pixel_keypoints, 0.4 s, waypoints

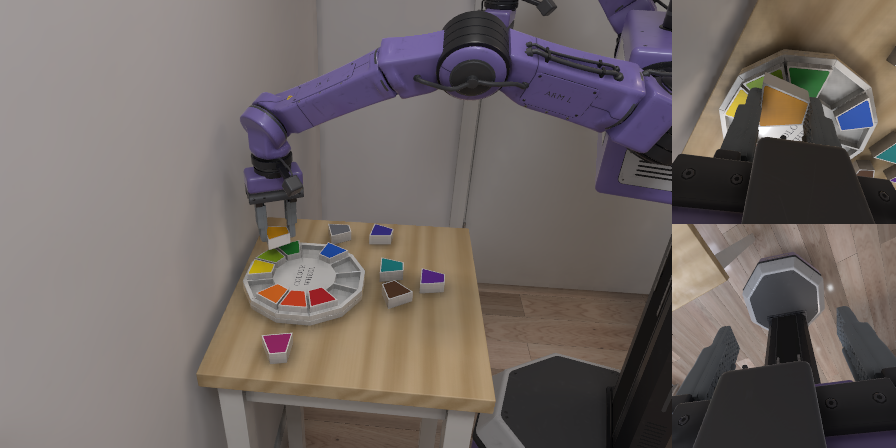R 319 -313 1108, 1 85 52, 40 -48 78, 94. L -107 11 988, 0 85 52, 96 -15 24, 41. Camera 606, -1 -85 -52

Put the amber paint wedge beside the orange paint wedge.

R662178500 L420464430439552434412561433
